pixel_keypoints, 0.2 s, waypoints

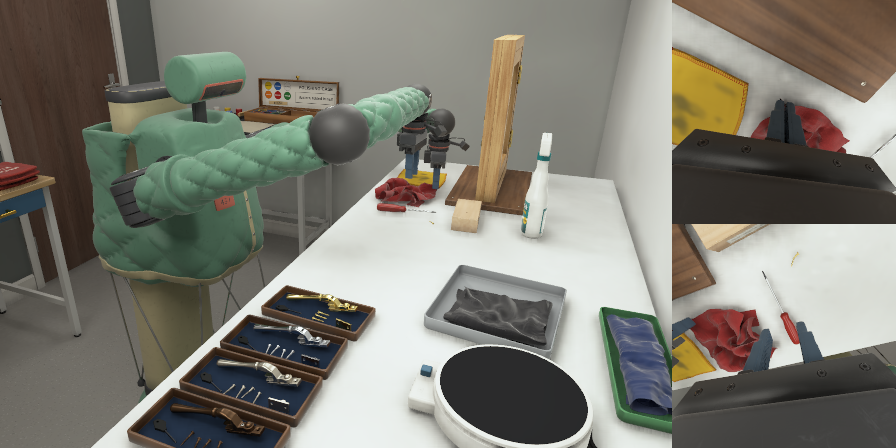R 221 -151 1469, 0 92 38, -45 34 -83, 35. L 333 -131 1677, -1 92 39, -17 38 -91, 2. Base. Camera 558, 0 -92 -39

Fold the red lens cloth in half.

R576361500 L601378498599433495599429500 B500500500
